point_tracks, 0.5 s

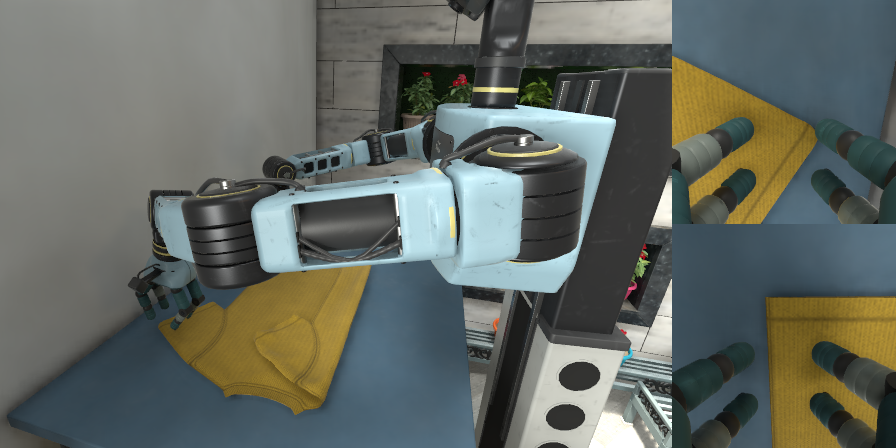R -161 71 978, -9 92 38, 96 18 -21, 34, tips 18 -25 131, 19 25 131, -19 25 131, -19 -25 131. L -322 172 694, -20 89 40, -94 -29 17, 36, tips 18 26 131, 19 -26 131, -19 -26 131, -19 26 131. Base. Camera 459, 2 -93 -36
0: (277.2, 207.7, 0.933)
1: (267.0, 246.9, 0.984)
2: (285.2, 250.7, 0.973)
3: (0.018, -0.025, 0.131)
4: (0.019, 0.025, 0.131)
5: (-0.019, 0.025, 0.131)
6: (-0.019, -0.025, 0.131)
10: (170.0, 258.9, 0.646)
11: (156.5, 306.9, 0.699)
12: (181.3, 316.6, 0.689)
13: (0.018, 0.026, 0.131)
14: (0.019, -0.026, 0.131)
15: (-0.019, -0.026, 0.131)
16: (-0.019, 0.026, 0.131)
base: (0.000, 0.000, 0.000)

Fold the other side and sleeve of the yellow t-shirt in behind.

0: (278.0, 207.3, 0.932)
1: (267.6, 246.6, 0.983)
2: (285.8, 250.5, 0.972)
10: (171.0, 258.4, 0.645)
11: (157.1, 306.3, 0.698)
12: (182.2, 316.2, 0.688)
14: (0.019, -0.027, 0.131)
15: (-0.019, -0.026, 0.132)
base: (-0.001, 0.000, 0.000)
